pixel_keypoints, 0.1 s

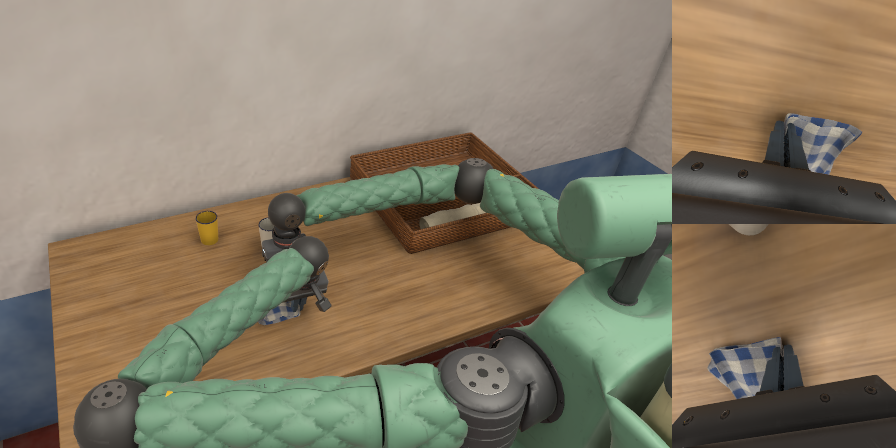R -128 141 1415, -6 82 58, 93 -17 33, 3. L -94 199 1345, -17 62 77, -92 17 -34, 3. Base. Camera 1019, 4 -78 -63

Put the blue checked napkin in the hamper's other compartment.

R449520495446577496452575495 L466576495454619494465614496 B500500500
